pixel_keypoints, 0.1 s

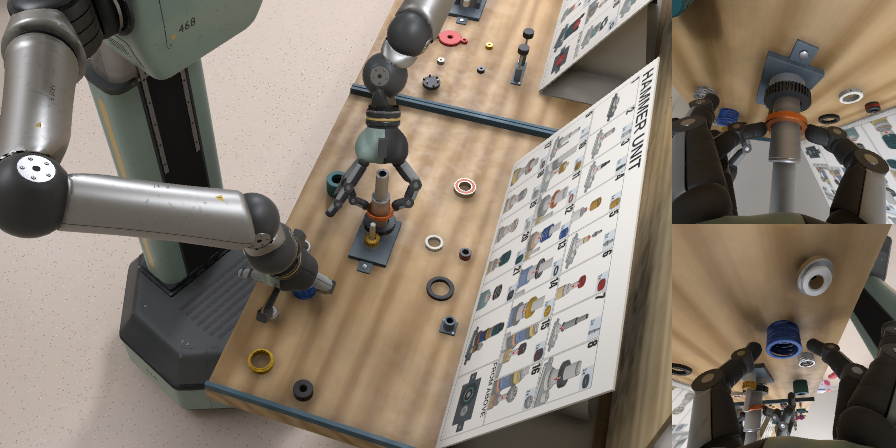R -58 97 1346, 15 27 95, -93 -30 23, 52, tips 0 -36 145, 23 102 129, 0 34 147, -23 103 129. L 76 -26 1398, -3 97 25, 100 4 -3, 39, tips 0 32 130, 23 -78 145, 0 -25 131, -23 -84 143. Camera 1945, 0 -62 -78

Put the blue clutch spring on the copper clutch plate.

R451560500486594500445573500t500500500i500500500m500500500r500500500 L546389512554488512530486511t500483492i500500500m500526486r500496497
